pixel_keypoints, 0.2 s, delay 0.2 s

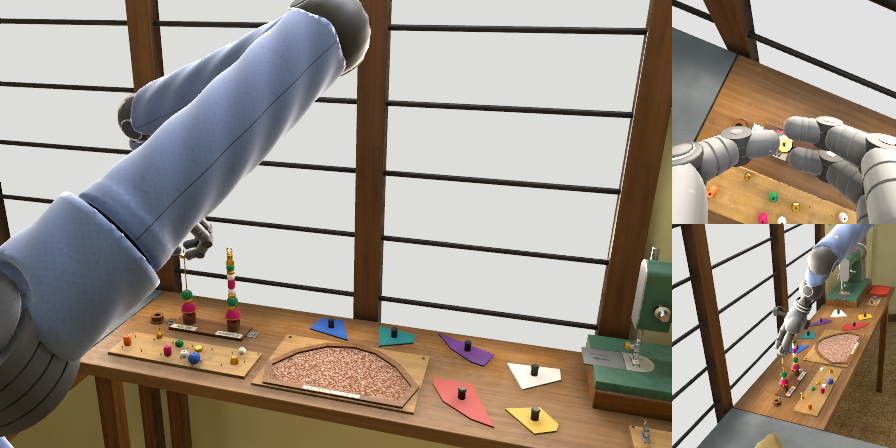R -334 62 1358, 3 70 72, 100 -6 1, 5, tips 0 -15 159, 15 9 159, -15 15 161. Camera 1493, 1 -94 -33

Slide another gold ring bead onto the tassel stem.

R339528517346582517355581517t500503498i500500500m500495498
